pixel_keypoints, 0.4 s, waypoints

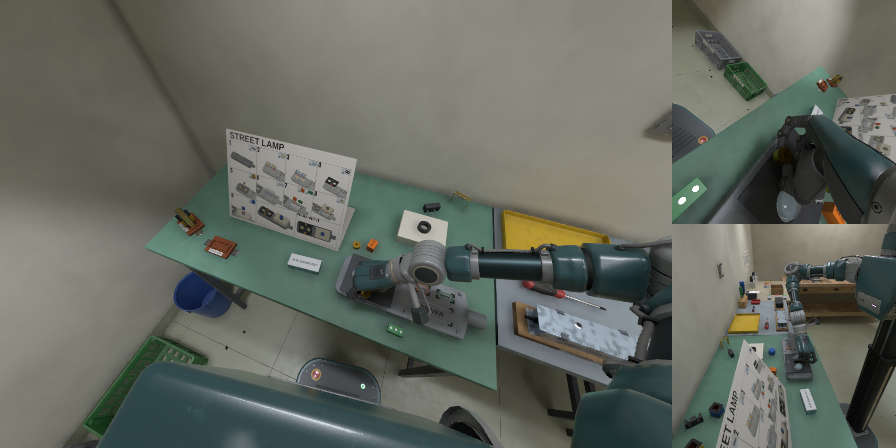R 80 187 615, -1 55 84, -99 -9 4, 5, tips 8 33 107, 29 61 109, 6 45 68, -10 42 61, -22 41 55. Base. Camera 1511, 0 -57 -82

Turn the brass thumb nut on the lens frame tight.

R534577501531602499525600499t511508495i492491493m500500500r500500500l500500500 B500500499
